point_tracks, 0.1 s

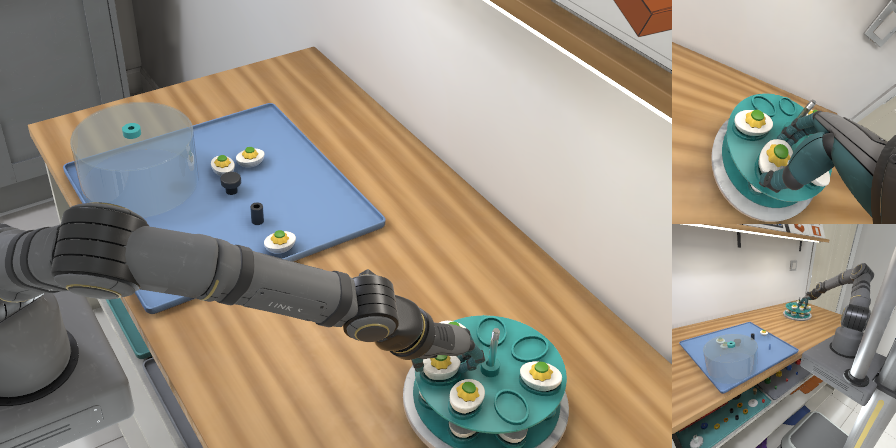R 143 187 1230, 0 57 82, 100 -7 4, 44, tips 12 9 105, 20 66 106, 5 65 105. Base. Camera 1021, 0 -77 -64
0: (450.6, 319.1, 1.132)
1: (418.1, 364.2, 1.229)
2: (465.3, 360.6, 1.232)
3: (0.012, 0.009, 0.105)
4: (0.020, 0.066, 0.106)
5: (0.005, 0.065, 0.105)
base: (0.000, 0.000, 0.000)

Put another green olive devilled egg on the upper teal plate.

0: (450.8, 316.2, 1.129)
1: (419.5, 361.5, 1.227)
2: (464.1, 358.1, 1.229)
3: (0.013, 0.012, 0.105)
4: (0.020, 0.065, 0.105)
5: (0.005, 0.065, 0.106)
